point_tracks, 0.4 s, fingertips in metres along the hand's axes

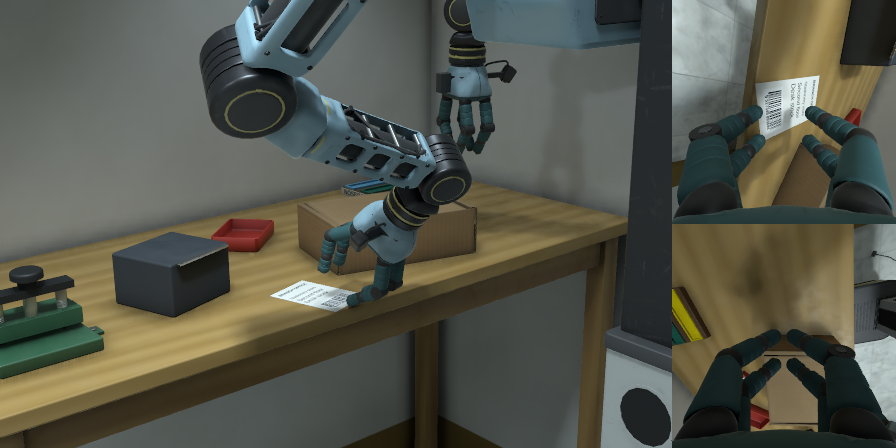R 213 -131 1581, 1 95 31, 41 28 -87, 5, tips 19 -10 131, 19 11 131, -19 10 131, -19 -11 131. L 16 74 1312, -51 64 57, -64 -73 24, 43, tips 18 29 130, 19 -30 131, -19 -29 131, -19 29 131. Base. Camera 1274, -2 -96 -28
0: (465.8, 71.6, 1.544)
1: (459.6, 142.5, 1.592)
2: (467.4, 145.6, 1.571)
3 thumb: (0.019, -0.010, 0.131)
4 index: (0.019, 0.011, 0.131)
5 middle: (-0.019, 0.010, 0.131)
6 ring: (-0.019, -0.011, 0.131)
10: (394.1, 220.6, 1.244)
11: (331.8, 259.8, 1.320)
12: (361.4, 293.9, 1.305)
13 thumb: (0.018, 0.029, 0.130)
14 index: (0.019, -0.030, 0.131)
15 middle: (-0.019, -0.029, 0.131)
16 ring: (-0.019, 0.029, 0.131)
base: (0.000, 0.000, 0.000)

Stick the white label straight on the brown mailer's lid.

0: (465.6, 71.6, 1.544)
1: (459.5, 142.5, 1.592)
2: (467.3, 145.6, 1.571)
3 thumb: (0.019, -0.011, 0.132)
10: (392.9, 222.4, 1.245)
11: (330.3, 261.0, 1.322)
12: (360.9, 296.1, 1.306)
13 thumb: (0.018, 0.030, 0.131)
15 middle: (-0.019, -0.030, 0.131)
16 ring: (-0.019, 0.030, 0.131)
